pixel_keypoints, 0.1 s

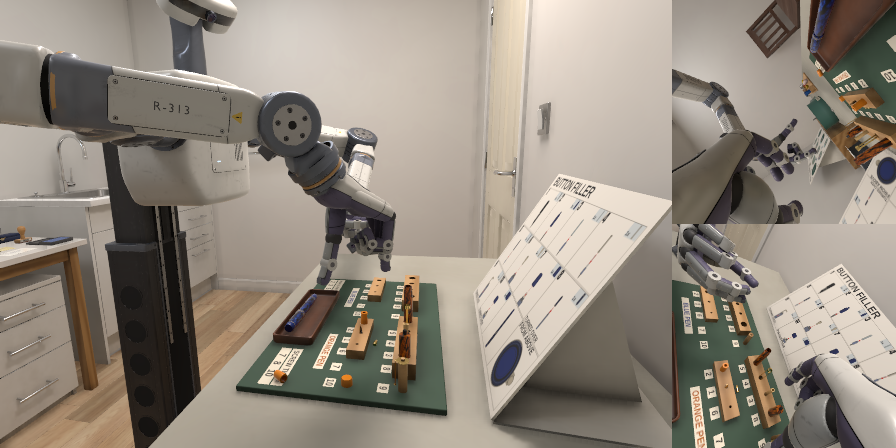R 31 62 538, 3 98 19, 86 -12 49, 61, tips 15 -7 124, 15 95 126, 6 43 75, -10 40 66, -21 39 60. L 71 5 721, 60 13 -79, 80 -14 59, 30, tips 15 -24 124, 24 -69 126, 6 -69 125, -10 -40 66, -22 -39 60. Base. Camera 1121, -3 -98 -18

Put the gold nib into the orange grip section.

R521444552501571567542562534t500511500i500489500m500500500r500500500l500500500 L498491500547500503526505498t500500500i500500500r500501500l500500500 B500500500
